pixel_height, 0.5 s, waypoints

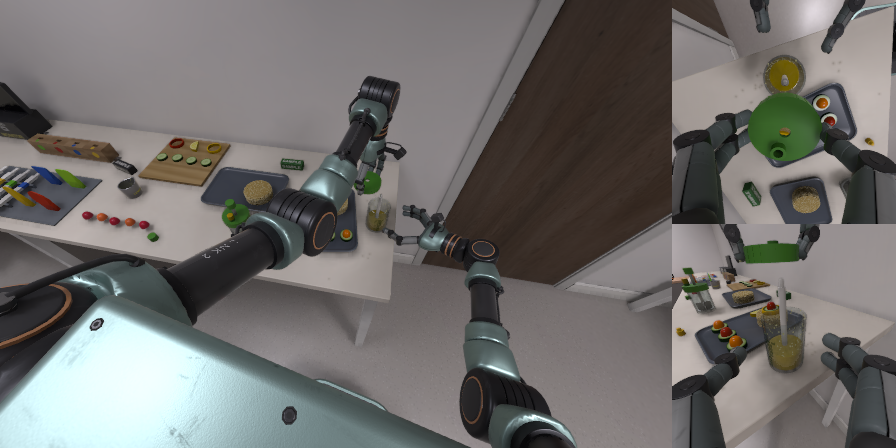R 181 603 463, -71 24 66, 68 0 73, 83, tips 0 -51 146, 12 50 147, -12 50 147. L 89 507 535, 0 100 -1, -51 -1 -86, 68, tips 0 44 145, 12 -41 146, -12 -40 147. Base. Head 20 53. Camera 684, 0 80 60, 100 0 0

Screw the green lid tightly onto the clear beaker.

R397220081500500500501t500500500i500500500m500500500 L367179177500500500485t500465491i500528494m500528494 B500500500 E500500
